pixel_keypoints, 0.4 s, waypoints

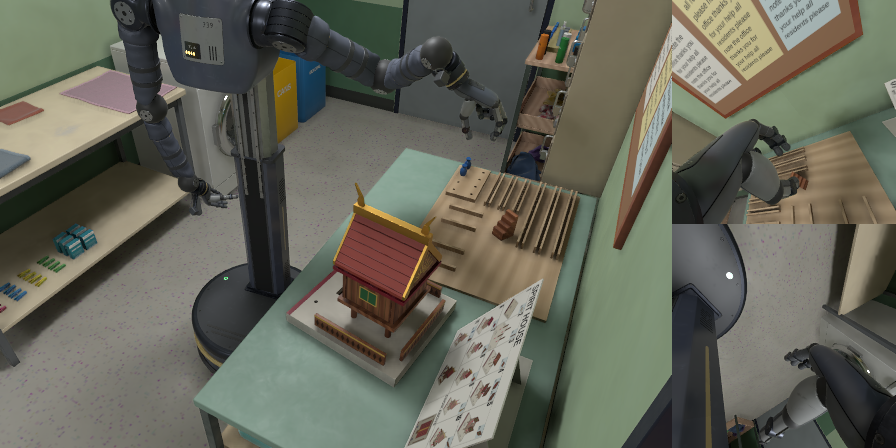R -417 -90 2031, 85 9 52, -53 26 81, 96, tips 15 -12 123, 21 106 124, 4 106 125, -13 107 122, -28 104 102. L 350 -216 1244, 12 83 54, -96 -3 27, 40, tips 15 -20 124, 23 -75 126, 6 -74 125, -10 -40 66, -22 -39 60. Base. Camera 1821, 1 -78 -62

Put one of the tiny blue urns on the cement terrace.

R364459500 L645292501632364500655364501t500500500i500500500m500500500r500499499l500500500 B500500621
